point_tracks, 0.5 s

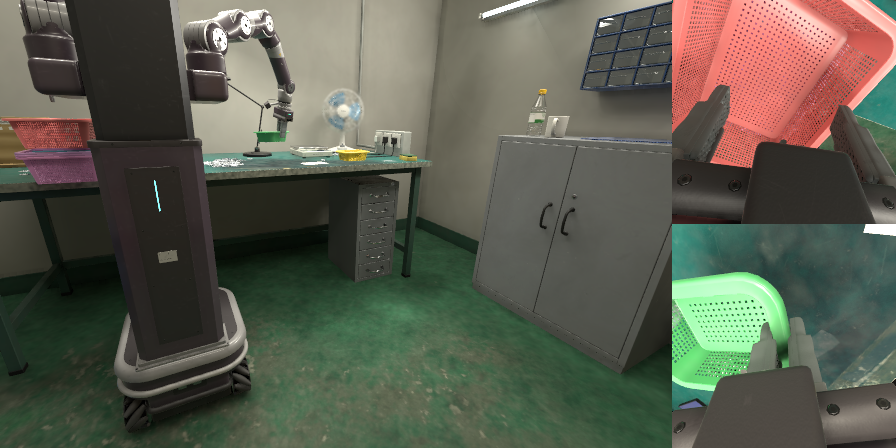R -273 -445 1517, -19 87 45, 72 44 -54, 13. L -916 -434 1062, -1 95 32, 79 -19 58, 94. Base. Camera 963, 2 -95 -32
0: (282.8, 108.3, 1.462)
1: (278.0, 132.5, 1.526)
2: (282.1, 134.4, 1.508)
10: (61.9, 59.5, 1.024)
11: (91.9, 98.9, 1.095)
12: (49.5, 97.3, 1.029)
base: (0.000, 0.000, 0.000)

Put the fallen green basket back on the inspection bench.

0: (286.7, 122.8, 1.500)
1: (281.4, 145.5, 1.565)
2: (285.0, 147.5, 1.550)
10: (62.0, 59.5, 1.024)
11: (91.9, 99.0, 1.095)
12: (49.5, 97.3, 1.029)
